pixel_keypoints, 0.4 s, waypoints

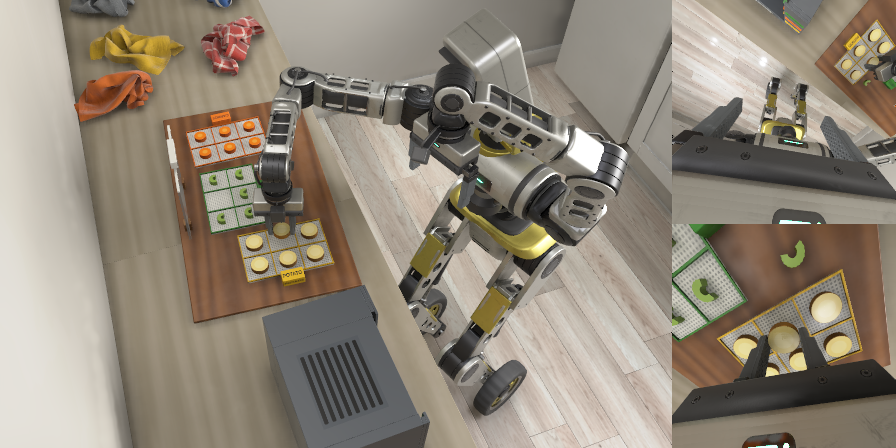R -129 12 1631, 1 63 78, 100 0 -1, 41. L 182 -76 1219, 0 63 78, -64 -59 48, 110. Base. Camera 1330, 0 -63 -78

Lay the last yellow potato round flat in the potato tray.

R441465512434514511456514512 L609361500 B500500500
